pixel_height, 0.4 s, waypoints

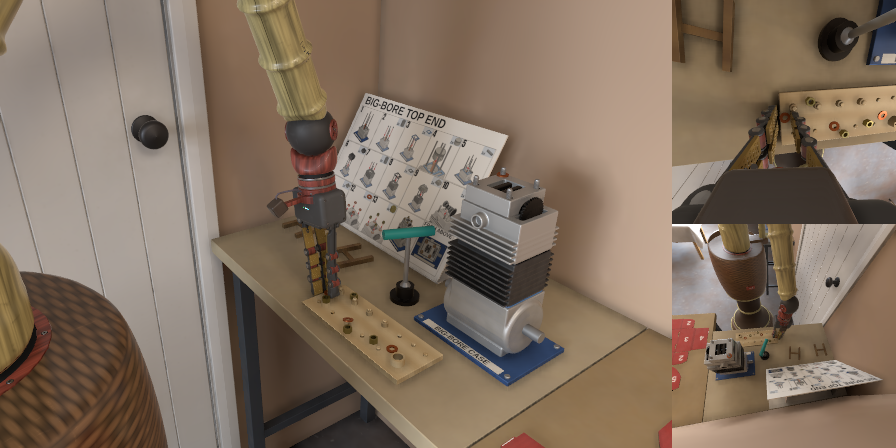R -14 534 850, 9 99 -12, 59 -15 -79, 21. Base. Camera 562, 0 44 90, 100 0 0

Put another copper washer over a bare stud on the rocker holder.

R326282029502500501493 B500500500
